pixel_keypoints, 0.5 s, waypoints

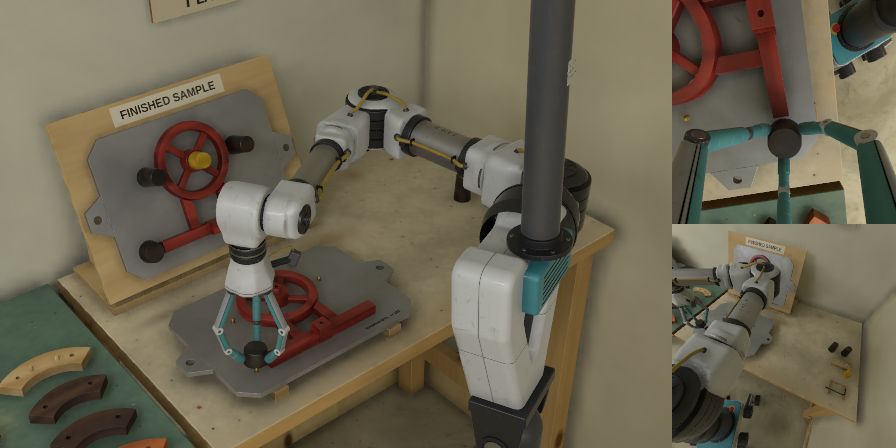R -139 220 1602, 1 84 54, -3 54 -84, 37, tips 0 -24 199, 23 12 199, -21 12 199. Base. Camera 1141, -2 -83 -55

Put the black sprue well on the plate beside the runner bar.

R415615503421684500417709508t500508498i488495497m510494497
